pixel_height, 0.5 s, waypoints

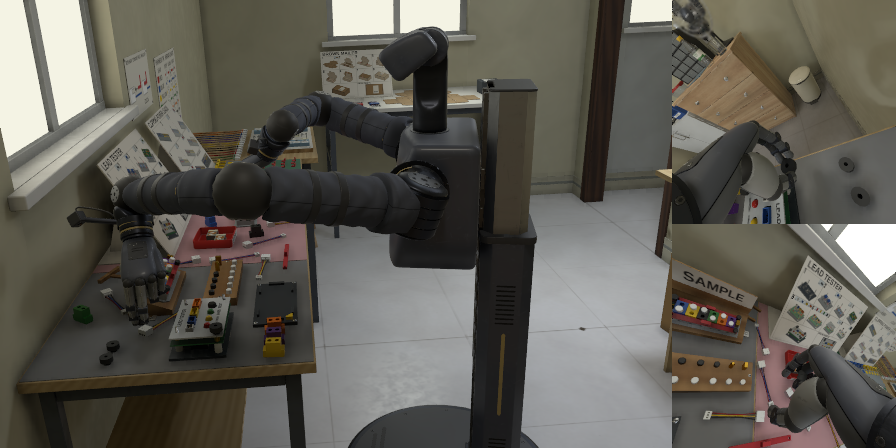R -234 496 1487, 0 100 0, -91 0 41, 29, tips 15 16 124, 15 78 125, 6 43 74, -10 40 66, -22 39 60. L -382 557 1062, -1 100 1, -30 -1 95, 17, tips 15 -30 124, 24 -61 126, 6 -63 125, -10 -42 56, -22 -41 52. Base. Camera 659, -1 35 94, 100 4 0

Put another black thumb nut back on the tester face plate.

R246204163500500500501t500500500i501500499m500500499r500500500l500500500 L159310100500377499486t502489497i499506498m500504499r500500500l500499499 B500500500
